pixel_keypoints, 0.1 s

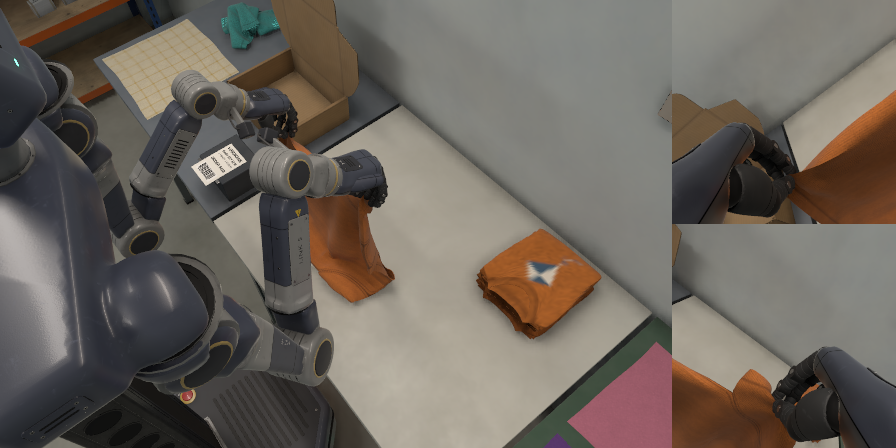R 44 -54 936, 19 46 86, 78 -61 15, 0, tips 17 47 121, 22 57 126, 5 53 125, -13 49 122, -28 51 110. L -110 -190 1121, 19 47 86, -78 61 -16, 0, tips 16 -47 121, 22 -59 126, 5 -55 125, -13 -51 122, -27 -53 110. Base. Camera 1046, -8 -54 -83

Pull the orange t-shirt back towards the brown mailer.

R511393497519457497528447497t505533478i497473486m499489494r500501500l500500500 L430306498444368498451359498t505466478i497526488m499512494r500499500l500499500 B500500500
